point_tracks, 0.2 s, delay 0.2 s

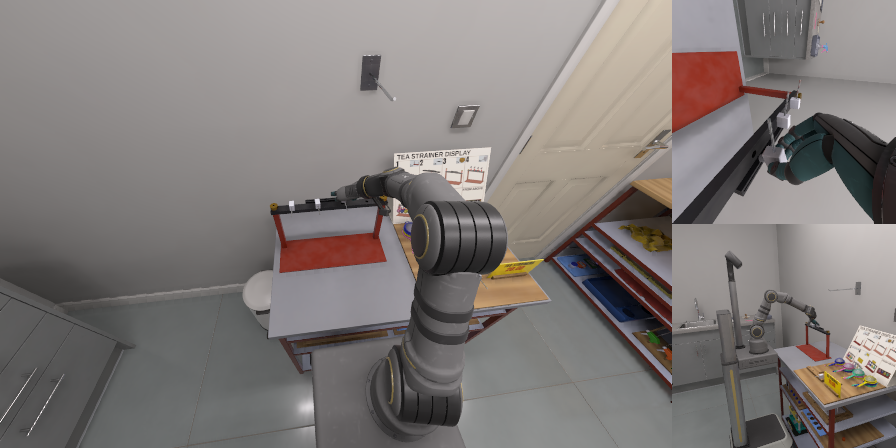R 23 -90 743, -11 -4 99, -99 10 -10, 11, tips 12 26 104, 18 49 105, 3 50 105. Base. Head -8 47. Camera 1554, 0 -68 -73
0: (347.7, 192.5, 0.624)
1: (346.5, 195.4, 0.744)
2: (337.2, 196.2, 0.741)
3: (0.012, 0.026, 0.104)
4: (0.018, 0.049, 0.105)
5: (0.003, 0.050, 0.105)
base: (0.000, 0.000, 0.000)
head: (-0.139, 0.821)

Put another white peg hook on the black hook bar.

0: (347.9, 194.5, 0.627)
1: (345.0, 197.1, 0.748)
2: (339.1, 197.0, 0.745)
3: (0.012, 0.039, 0.100)
4: (0.017, 0.040, 0.101)
5: (0.004, 0.046, 0.103)
